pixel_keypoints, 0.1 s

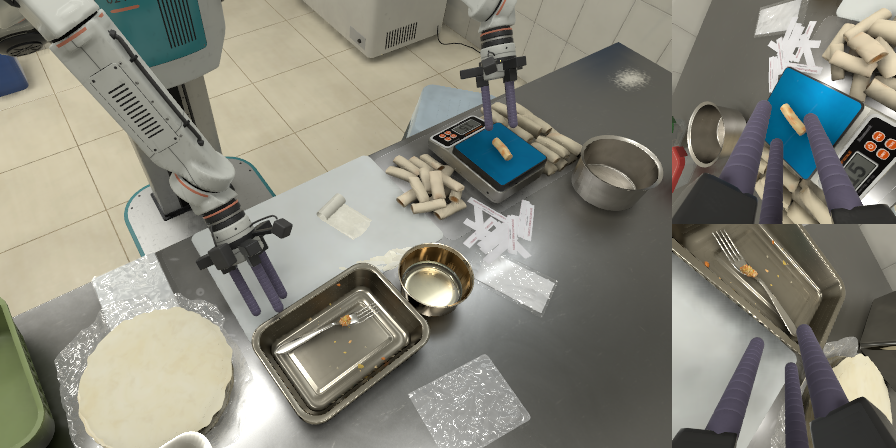R -111 136 818, 43 88 23, 44 2 -90, 47. L 358 -214 1005, 17 97 20, -94 10 33, 47. Camera 797, 1 -60 -80

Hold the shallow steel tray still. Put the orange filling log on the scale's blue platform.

R395501484421588489434597480 L660242495644335499686324493
